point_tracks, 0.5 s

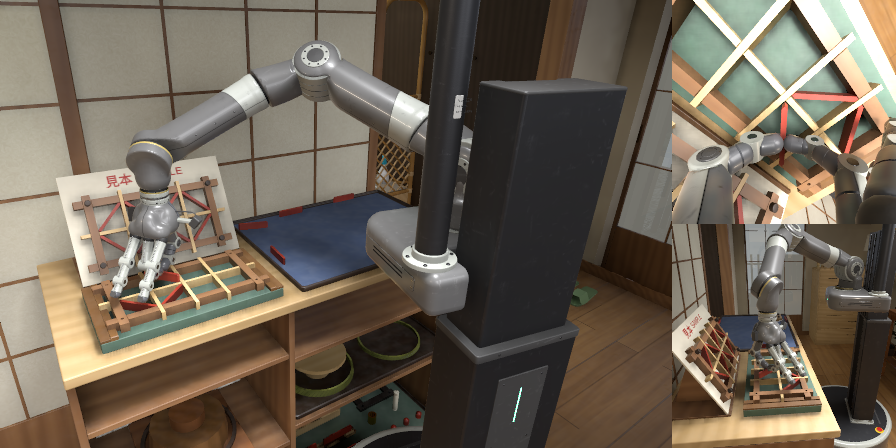R -405 110 1115, -7 92 39, -19 37 -91, 0, tips 0 -13 158, 30 125 157, 0 9 161, -30 125 156. Base. Camera 1432, 3 -91 -41
0: (156.1, 223.2, 1.068)
1: (162.2, 268.8, 1.124)
2: (157.7, 272.8, 1.106)
3: (0.000, -0.013, 0.158)
4: (0.030, 0.125, 0.157)
5: (0.000, 0.009, 0.161)
6: (-0.030, 0.125, 0.156)
base: (0.000, 0.000, 0.000)

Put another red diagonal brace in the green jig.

0: (156.6, 225.1, 1.069)
1: (163.5, 270.7, 1.125)
2: (159.1, 274.8, 1.107)
3: (0.000, 0.001, 0.148)
4: (0.030, 0.125, 0.156)
5: (0.000, -0.013, 0.146)
6: (-0.030, 0.126, 0.156)
